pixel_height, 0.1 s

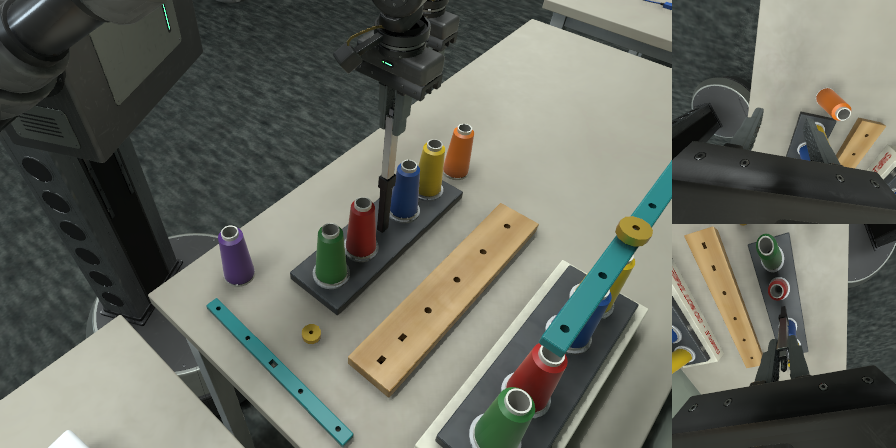R 81 460 610, 0 100 0, -74 0 67, 13. L 153 533 860, 0 100 0, 74 0 -68, 56. Base. Camera 715, 0 75 67, 100 0 0

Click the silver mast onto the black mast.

R391121256500500500518 L417072182500500500500 B500500500
